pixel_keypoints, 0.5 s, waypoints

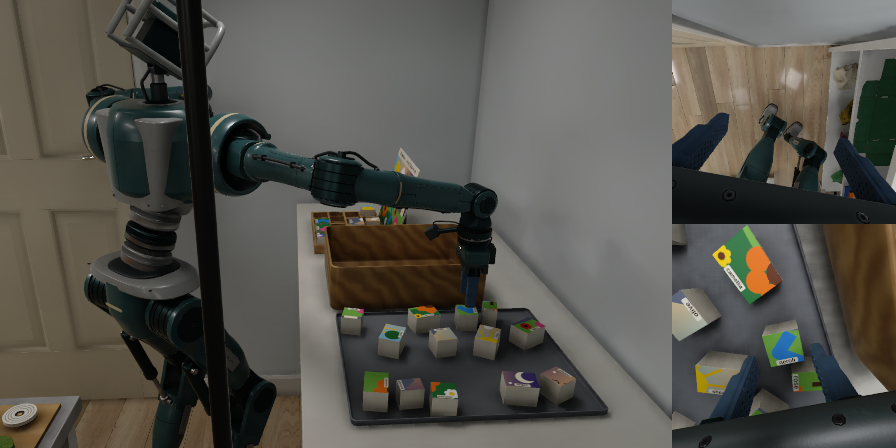R 279 149 1167, -1 94 35, 6 -35 94, 54. L -419 -206 1770, -1 94 35, 98 7 -17, 110. Base. Camera 630, 1 -94 -35

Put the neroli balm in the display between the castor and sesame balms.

R633543509631633509626607508 L367347500 B500500500
